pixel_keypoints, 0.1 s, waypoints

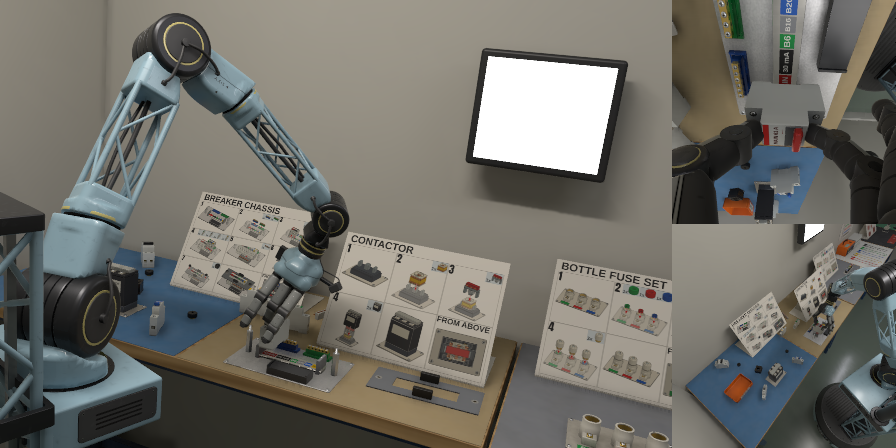R -136 208 1518, -44 83 35, -37 18 -91, 38, tips 0 -32 175, 30 94 177, 0 29 177, -30 95 176. Base. Camera 680, 11 -97 -23

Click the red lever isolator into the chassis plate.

R458580506441638501433646510t500536485i500500500m500448472r500500500 B500500500
